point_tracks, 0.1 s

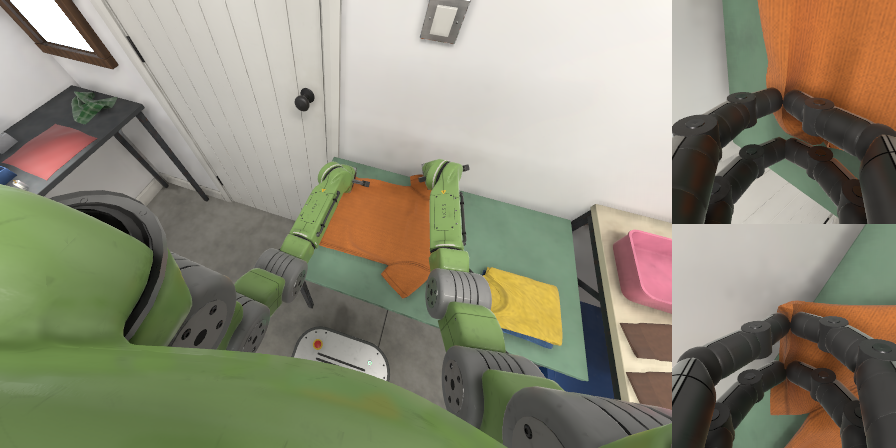R 336 -175 878, 23 -21 95, 29 95 14, 0, tips 18 -3 147, 18 12 147, -18 8 147, -18 -6 147. L 46 -171 940, 20 -18 96, -22 95 22, 0, tips 18 7 146, 18 -8 148, -18 -3 146, -18 6 146. Base. Camera 1565, 0 -49 -87
0: (435.4, 174.4, 0.764)
1: (429.7, 170.7, 0.876)
2: (431.0, 176.2, 0.879)
3: (0.018, -0.003, 0.147)
4: (0.018, 0.012, 0.147)
5: (-0.018, 0.008, 0.147)
6: (-0.018, -0.006, 0.147)
10: (341.8, 177.8, 0.824)
11: (346.6, 180.3, 0.942)
12: (347.9, 175.0, 0.938)
13: (0.018, 0.007, 0.146)
14: (0.018, -0.008, 0.148)
15: (-0.018, -0.003, 0.146)
16: (-0.018, 0.006, 0.146)
base: (0.000, 0.000, 0.000)

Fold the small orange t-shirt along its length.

0: (433.3, 175.1, 0.756)
1: (429.8, 171.7, 0.868)
2: (431.1, 177.3, 0.870)
3: (0.018, 0.026, 0.127)
4: (0.018, -0.030, 0.119)
5: (-0.018, -0.032, 0.118)
6: (-0.018, 0.035, 0.118)
10: (341.5, 178.2, 0.823)
11: (346.1, 180.9, 0.941)
12: (347.4, 175.7, 0.936)
13: (0.018, -0.021, 0.129)
14: (0.018, 0.034, 0.118)
15: (-0.018, 0.033, 0.119)
16: (-0.018, -0.030, 0.120)
